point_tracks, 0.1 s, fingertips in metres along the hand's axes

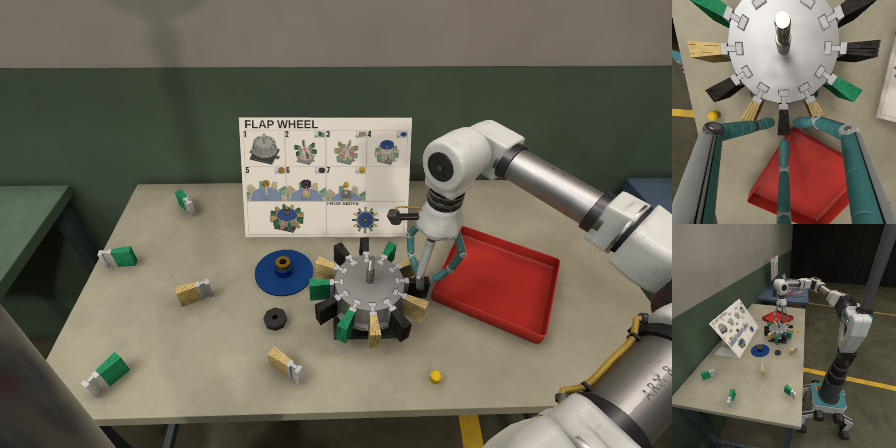R 181 109 817, -1 72 69, 47 -61 64, 32, tips 0 -23 199, 19 11 200, -19 11 199. Base. Camera 752, 1 -72 -69
0: (434.1, 235.2, 0.734)
1: (419.2, 285.4, 0.800)
2: (427.7, 267.8, 0.834)
3 thumb: (0.000, -0.023, 0.199)
4 index: (0.019, 0.011, 0.200)
5 middle: (-0.019, 0.011, 0.199)
base: (0.000, 0.000, 0.000)

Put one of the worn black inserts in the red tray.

0: (432.4, 242.5, 0.748)
1: (417.8, 291.2, 0.814)
2: (426.2, 273.7, 0.847)
3 thumb: (0.000, -0.022, 0.199)
4 index: (0.020, 0.011, 0.200)
5 middle: (-0.020, 0.012, 0.199)
